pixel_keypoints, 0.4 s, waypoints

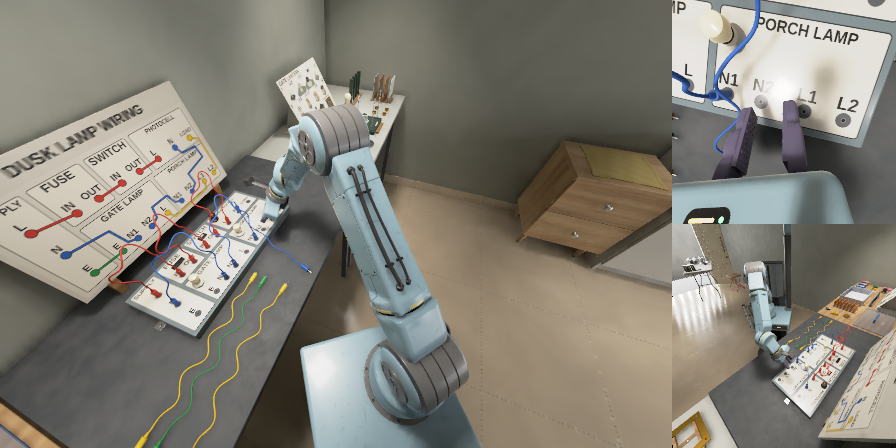R -241 -40 816, -55 55 63, -2 -76 64, 27. Base. Camera 677, 0 -65 -76

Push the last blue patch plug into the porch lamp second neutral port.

R444466421440511451446494452 B500500500
